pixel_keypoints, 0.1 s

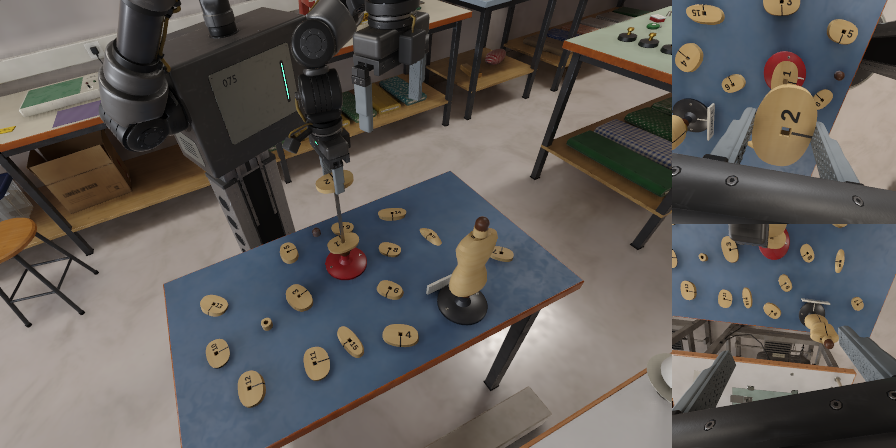R 88 -185 560, 11 70 71, 71 -55 44, 110. L -6 -100 808, 11 70 70, -41 -61 67, 58. Base. Camera 809, -11 -70 -71

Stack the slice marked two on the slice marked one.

R555199500527350500579300500 L490365501491422498502446504
